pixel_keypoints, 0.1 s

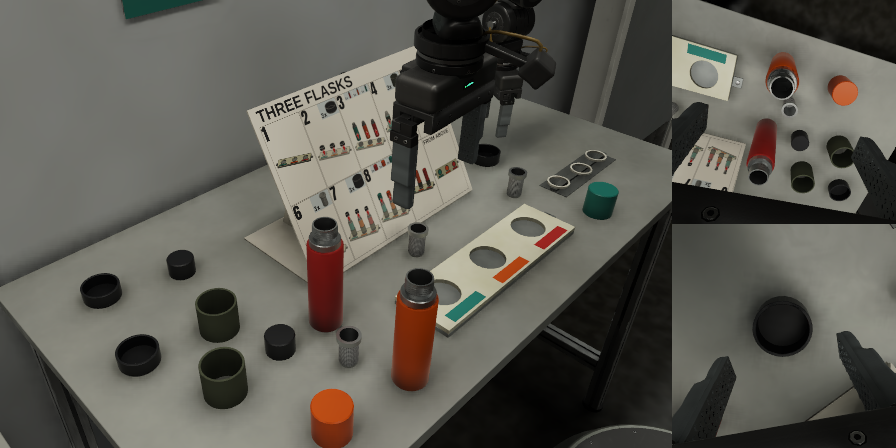R 322 -211 1317, 0 81 58, 22 57 -79, 78. L 109 -56 683, 0 81 58, -67 44 -60, 110. Base. Camera 687, 0 -81 -58

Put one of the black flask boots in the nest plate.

R660284513642349512662381513 L611260501
